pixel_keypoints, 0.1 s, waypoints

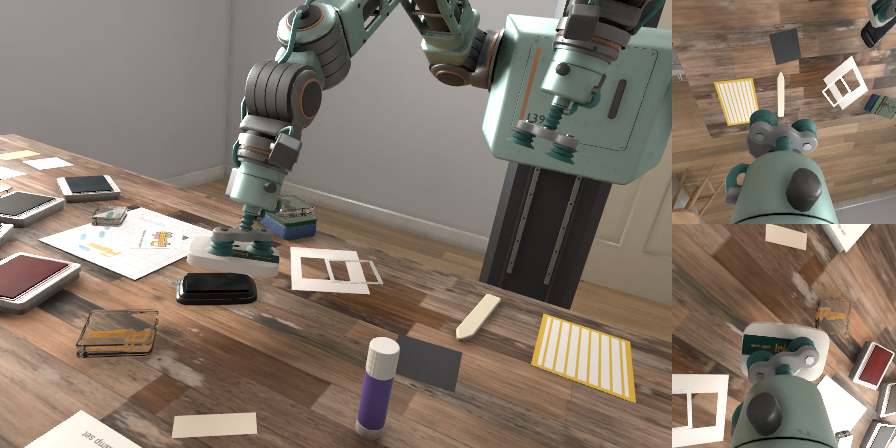R -111 37 552, -28 96 1, -78 -22 -59, 0. L 224 -80 541, -29 90 33, -64 -44 62, 40. Camera 1086, 12 -93 -36

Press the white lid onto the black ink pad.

R395383593387526607372524608 L749225500
